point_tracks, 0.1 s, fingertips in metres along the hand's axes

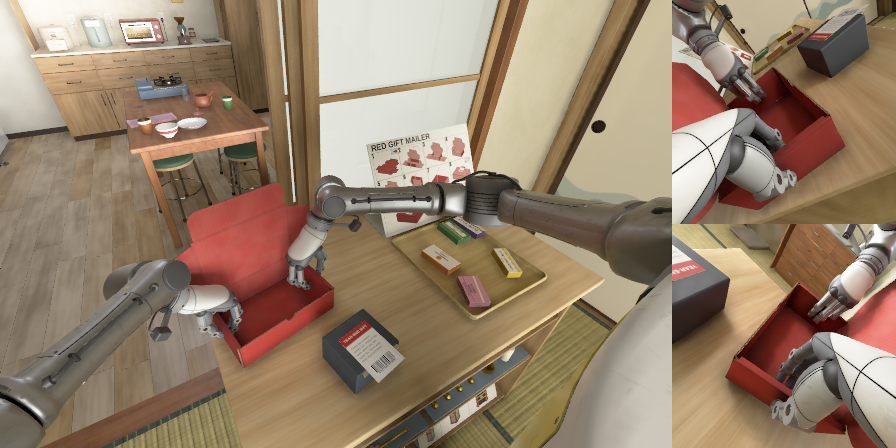R -61 139 832, 11 72 68, -75 51 -41, 23, tips 16 34 133, 25 73 135, 7 74 134, -11 44 68. L -249 238 720, -1 80 61, -79 36 -49, 4, tips 17 -40 134, 25 -61 135, 6 -60 134, -11 -47 60. Base. Camera 667, 1 -80 -60
0: (303.1, 245.8, 0.750)
1: (317.9, 272.2, 0.841)
2: (304.9, 281.8, 0.824)
3 thumb: (0.016, 0.034, 0.133)
4 index: (0.025, 0.073, 0.135)
5 middle: (0.007, 0.074, 0.134)
6 ring: (-0.011, 0.044, 0.068)
10: (211.7, 293.8, 0.647)
11: (218.2, 332.2, 0.714)
12: (228.5, 326.6, 0.726)
13 thumb: (0.017, -0.040, 0.134)
14 index: (0.025, -0.061, 0.135)
15 middle: (0.006, -0.060, 0.134)
16 ring: (-0.011, -0.047, 0.060)
base: (0.000, 0.000, 0.000)

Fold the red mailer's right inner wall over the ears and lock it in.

0: (303.1, 245.7, 0.751)
1: (315.5, 273.9, 0.838)
2: (307.2, 280.0, 0.827)
3 thumb: (0.016, 0.036, 0.133)
4 index: (0.025, 0.069, 0.134)
5 middle: (0.007, 0.071, 0.134)
10: (211.6, 293.7, 0.648)
11: (218.9, 331.8, 0.715)
12: (227.8, 327.0, 0.725)
13 thumb: (0.016, -0.063, 0.125)
14 index: (0.023, -0.051, 0.131)
15 middle: (0.005, -0.050, 0.128)
